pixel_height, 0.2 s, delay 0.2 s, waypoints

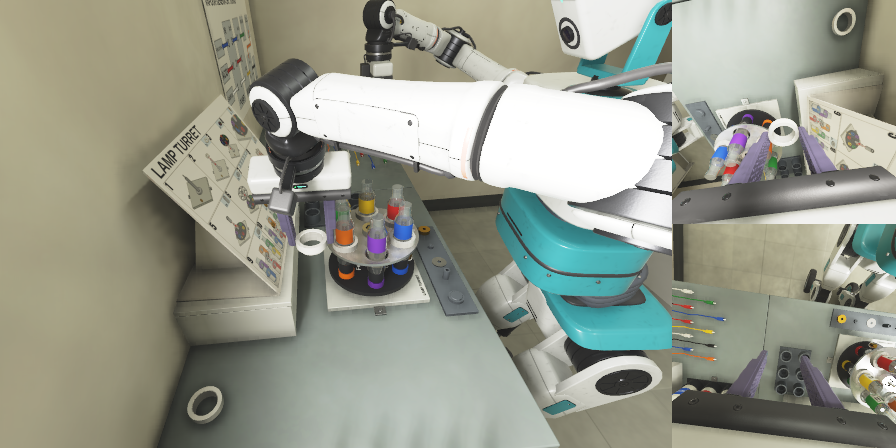R 100 300 886, 1 100 0, 7 0 -100, 60. L -58 327 430, -2 94 34, -100 -1 -4, 53. Base. Camera 547, -3 58 81, 100 5 0

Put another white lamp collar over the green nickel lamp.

R377124247 L333189255500530500490 B500500500
